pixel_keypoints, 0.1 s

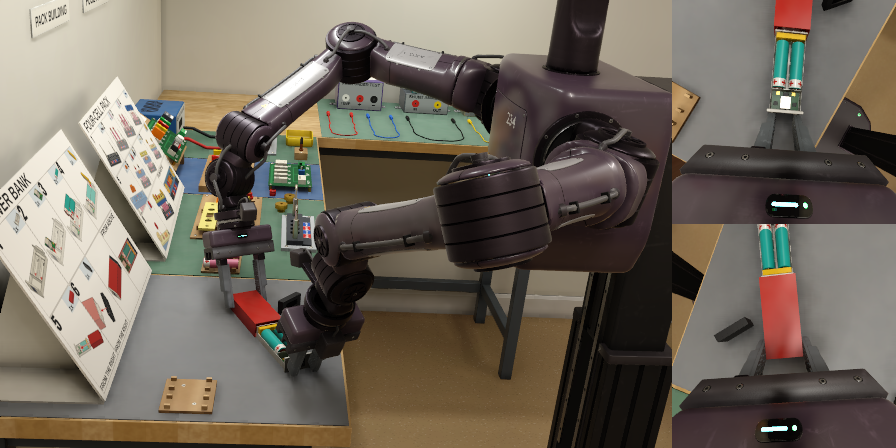R -155 127 1351, 13 99 -1, -88 11 -46, 48. L -47 207 1169, -27 69 67, 88 -12 47, 24. Base. Camera 639, 7 -93 -36

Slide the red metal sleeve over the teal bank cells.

R403510494428610493396618496 L488632500 B500500500
